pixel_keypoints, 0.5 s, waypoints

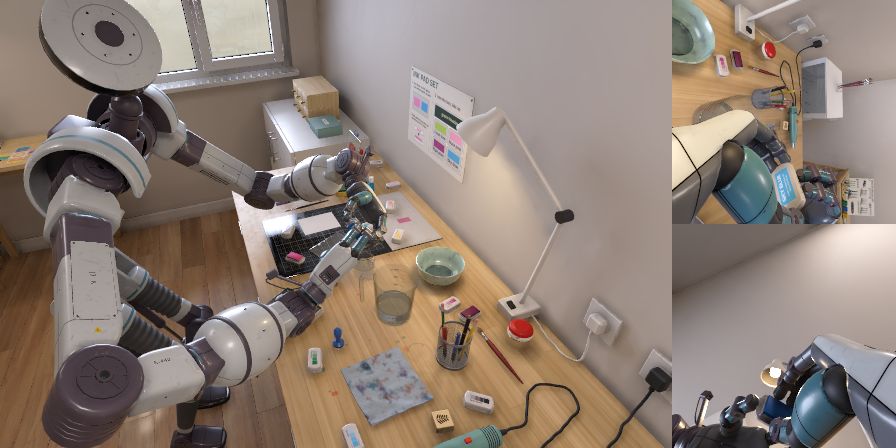R 48 25 1062, 44 -54 72, 58 -43 -69, 23, tips 22 35 153, 34 78 154, 10 78 154. L 60 9 1090, -37 51 -77, -70 -70 -12, 60, tips 21 -17 153, 34 -97 154, 9 -97 154. Base. Camera 935, -5 -82 -57

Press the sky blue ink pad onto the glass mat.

R497557500512520503524507497t500494500i500507500m500507500 L541464524519483528536509526t501475496i499512498m500513497 B500500500
